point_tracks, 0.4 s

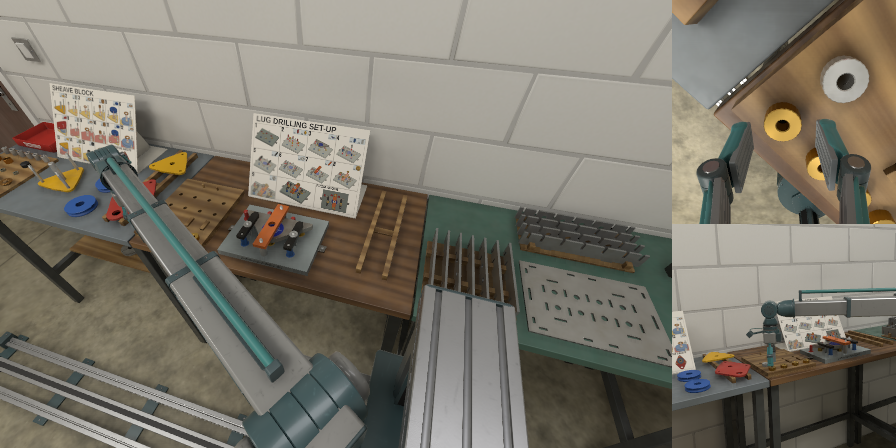R -632 -17 1028, 0 70 72, 81 -42 41, 48. Base. Camera 786, 0 -70 -72
0: (124.6, 189.5, 0.942)
1: (131.1, 222.1, 1.014)
2: (153.0, 213.6, 1.042)
base: (0.000, 0.000, 0.000)

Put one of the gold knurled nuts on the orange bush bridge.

0: (127.9, 195.8, 0.956)
1: (133.9, 227.6, 1.028)
2: (155.6, 218.9, 1.056)
